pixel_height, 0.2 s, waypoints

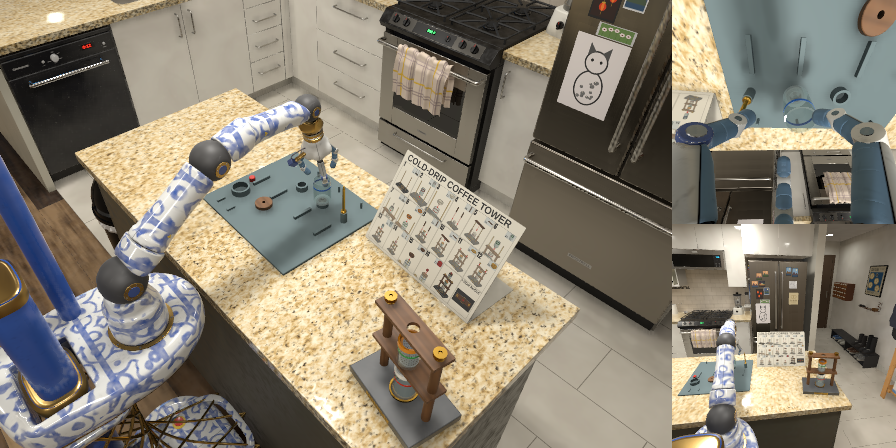R -47 989 1292, 13 98 16, -23 -12 96, 72, tips 0 -44 146, 38 22 146, -38 22 147. Base. Camera 1163, 0 68 73, 100 0 0

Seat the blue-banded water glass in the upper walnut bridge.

R321169152497462492501t500500500i500500500m499500500 B500501500
